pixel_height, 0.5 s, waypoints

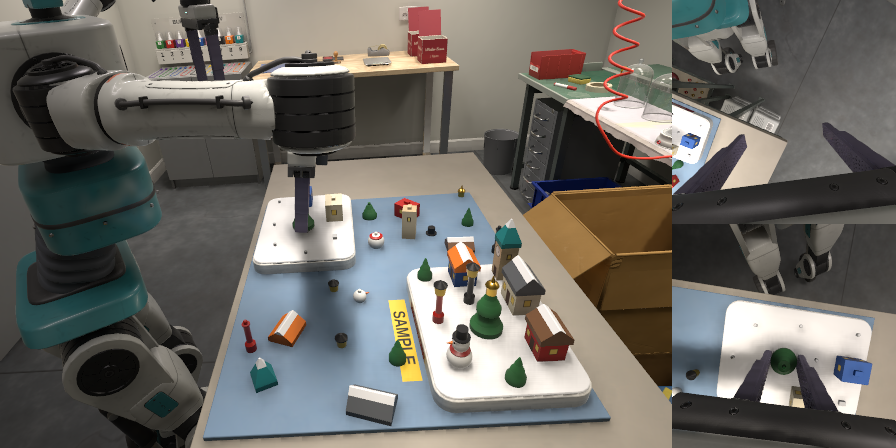R -94 417 732, -12 99 -1, -1 0 100, 43. L -325 209 1092, 0 100 0, -55 0 83, 128. Base. Camera 473, -3 51 86, 100 6 0

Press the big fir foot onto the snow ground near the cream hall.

R302225040500500500490 B500500500
